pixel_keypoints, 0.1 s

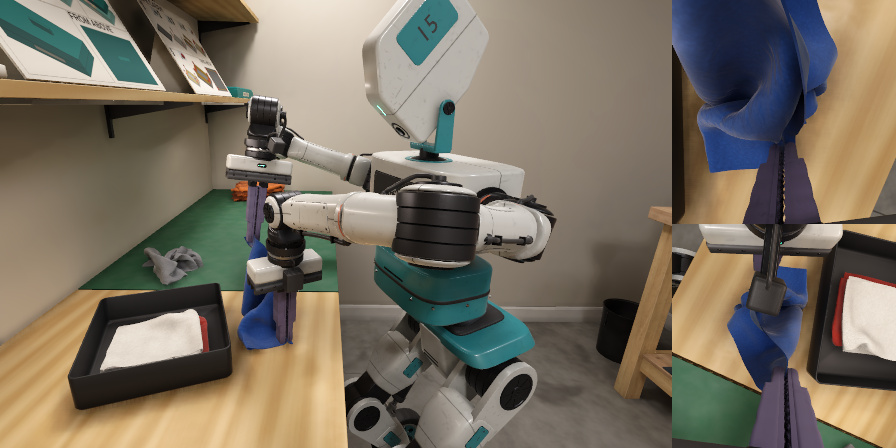R -178 26 793, -13 98 16, -92 -6 -39, 2. L -101 215 724, -7 93 37, 86 -13 49, 3. Base. Camera 443, 2 -95 -31

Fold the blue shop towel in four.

R422433500420517498413516501 L449586501455662503441669499 B500500500
